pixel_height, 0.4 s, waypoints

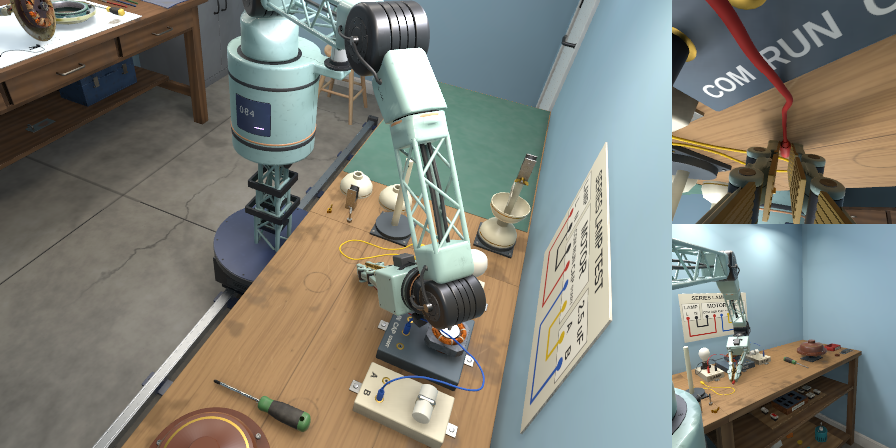R 154 812 767, -31 60 73, -92 0 -39, 11. Base. Camera 840, 6 66 75, 100 -10 0

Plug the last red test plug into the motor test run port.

R372253102505506461489 B500500500
